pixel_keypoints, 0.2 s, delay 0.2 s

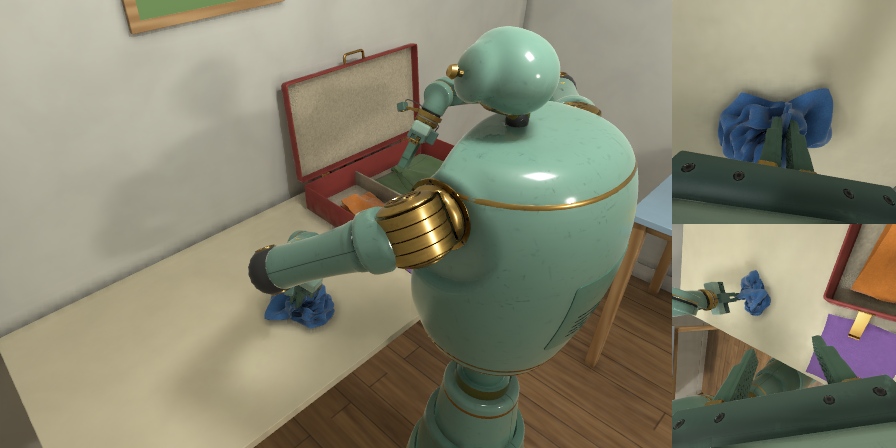R 193 -172 1426, -43 85 29, 28 -18 94, 68. L -109 210 1386, -16 74 65, -84 -45 30, 7. Base. Camera 1037, -4 -82 -57

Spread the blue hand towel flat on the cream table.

R587357502564416499566412500 L465544490458590489463594490 B500500500
